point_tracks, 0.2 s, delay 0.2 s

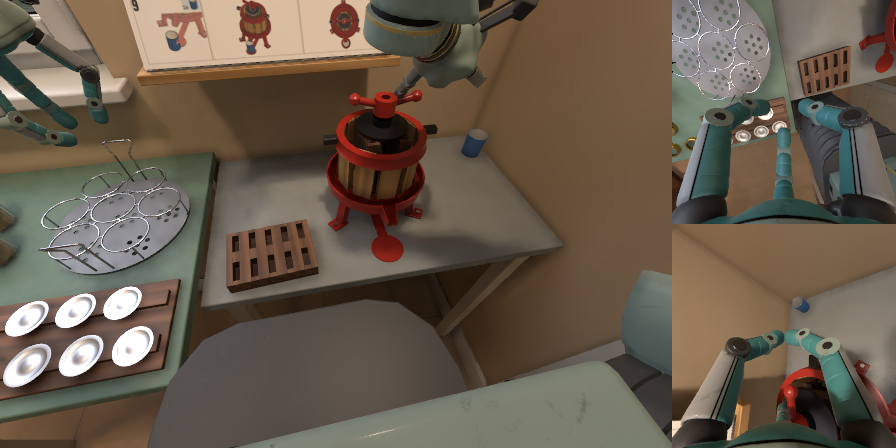R 217 -258 449, 62 -18 77, -21 90 38, 72, tips 0 -8 147, 8 4 147, -101 57 124. L -342 -133 353, 14 55 82, 86 -48 18, 37, tips 0 27 146, 22 -13 146, -23 -13 146. Base. Head -11 51. Camera 522, 0 -62 -78
0: (442.6, 44.1, 0.357)
1: (476.4, 35.5, 0.432)
2: (454.9, 97.7, 0.467)
3: (0.000, -0.008, 0.147)
4: (0.008, 0.004, 0.147)
5: (-0.101, 0.057, 0.124)
10: (-45.1, 12.1, 0.254)
11: (96.0, 112.7, 0.358)
12: (51.1, 130.7, 0.348)
13: (0.000, 0.027, 0.146)
14: (0.022, -0.013, 0.146)
15: (-0.023, -0.013, 0.146)
base: (0.000, 0.000, 0.000)
head: (-0.195, 0.891)

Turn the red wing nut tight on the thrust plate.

0: (425.7, 60.3, 0.329)
1: (464.7, 49.7, 0.404)
2: (444.0, 112.0, 0.436)
4: (0.007, 0.004, 0.146)
5: (-0.092, 0.059, 0.129)
10: (-45.6, 12.2, 0.254)
11: (95.8, 112.8, 0.358)
12: (50.9, 130.9, 0.348)
13: (0.000, 0.028, 0.147)
